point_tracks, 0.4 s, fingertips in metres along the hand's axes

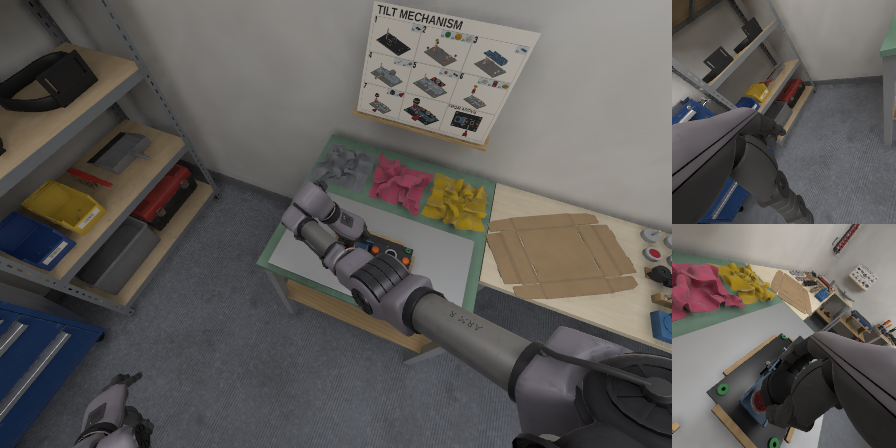R 43 34 903, 0 50 87, 99 15 -8, 45, tips 15 17 124, 23 77 125, 5 77 125, -12 43 55, -28 40 51. L -447 408 664, 0 50 87, 58 71 -41, 96, tips 15 12 123, 26 -105 124, 5 -106 125, -16 -106 122, -40 -102 103. Base. Head -36 60. Camera 1667, 0 -50 -87
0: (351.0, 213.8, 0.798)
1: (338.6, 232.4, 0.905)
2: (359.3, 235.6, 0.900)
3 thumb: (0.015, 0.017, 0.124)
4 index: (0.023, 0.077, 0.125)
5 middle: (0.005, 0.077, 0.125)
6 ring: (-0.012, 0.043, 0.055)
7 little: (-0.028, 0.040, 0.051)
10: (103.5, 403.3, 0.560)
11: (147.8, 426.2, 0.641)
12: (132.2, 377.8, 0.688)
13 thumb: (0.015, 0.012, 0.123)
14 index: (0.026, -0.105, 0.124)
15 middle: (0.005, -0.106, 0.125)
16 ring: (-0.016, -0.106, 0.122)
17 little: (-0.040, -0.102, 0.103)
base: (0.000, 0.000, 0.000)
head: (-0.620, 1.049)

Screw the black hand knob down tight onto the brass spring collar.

0: (350.2, 213.2, 0.798)
1: (337.9, 232.1, 0.905)
2: (359.3, 235.0, 0.899)
3 thumb: (0.015, 0.016, 0.124)
4 index: (0.023, 0.078, 0.125)
5 middle: (0.005, 0.078, 0.125)
6 ring: (-0.012, 0.042, 0.056)
7 little: (-0.027, 0.040, 0.051)
10: (103.2, 402.9, 0.560)
11: (147.6, 425.8, 0.641)
12: (132.0, 377.4, 0.688)
head: (-0.618, 1.049)
